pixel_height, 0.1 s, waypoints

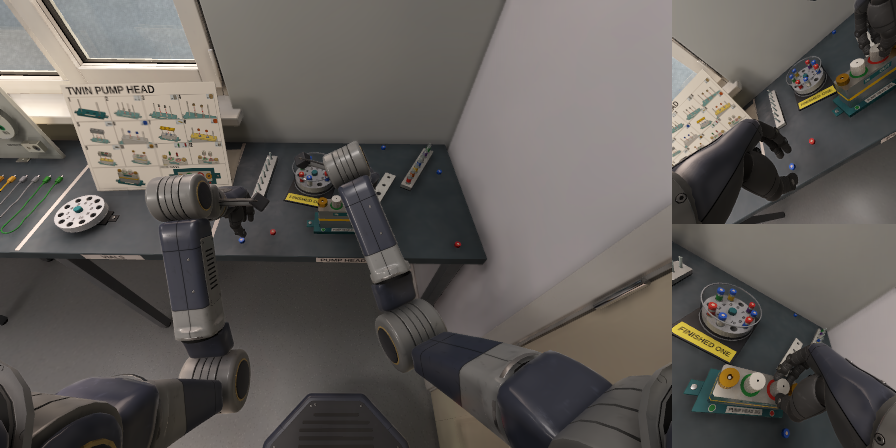R 44 527 490, 0 100 1, 34 -1 94, 14, tips 10 33 123, 26 59 125, 3 63 125, -10 43 56, -22 42 51. L -208 504 390, 0 100 -1, -1 -1 -100, 29, tips 15 -25 124, 24 -69 125, 6 -69 126, -10 -40 66, -22 -39 60. Base. Head 0 52. Camera 636, 0 79 61, 100 0 0

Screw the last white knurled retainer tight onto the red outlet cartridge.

R353198111500502499504t500497500i500501500m500503500r500500500l501499501 L244223133500500500500t500500500i500501500m500501500r500500500l500500500 B500500499 E503500
